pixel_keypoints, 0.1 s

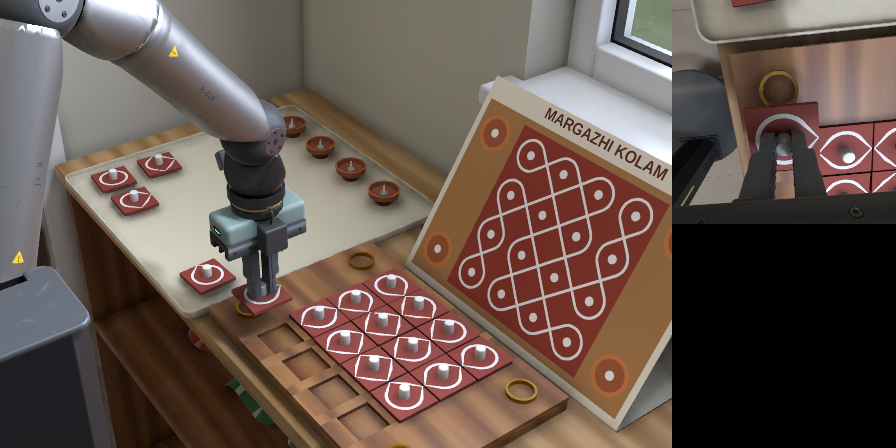R -95 78 1256, 0 82 57, 83 -32 46, 12. Camera 851, 0 -83 -56

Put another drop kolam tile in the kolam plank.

R436498485434620487447611483
